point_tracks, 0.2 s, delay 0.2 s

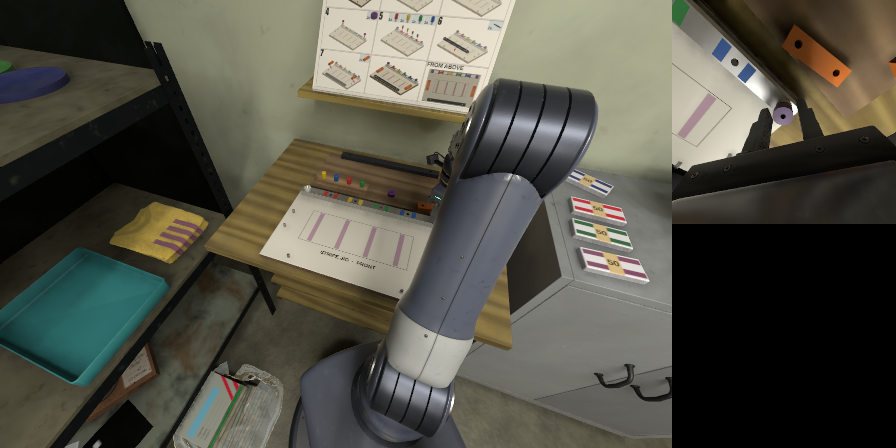R 287 -24 736, 0 64 77, 74 -52 44, 35. Base. Camera 601, 0 -65 -76
0: (451.5, 182.0, 0.644)
1: (431.2, 219.4, 0.724)
2: (442.1, 209.7, 0.748)
base: (0.000, 0.000, 0.000)

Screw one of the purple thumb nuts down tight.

0: (451.1, 181.6, 0.645)
1: (438.1, 221.8, 0.718)
2: (435.5, 207.7, 0.754)
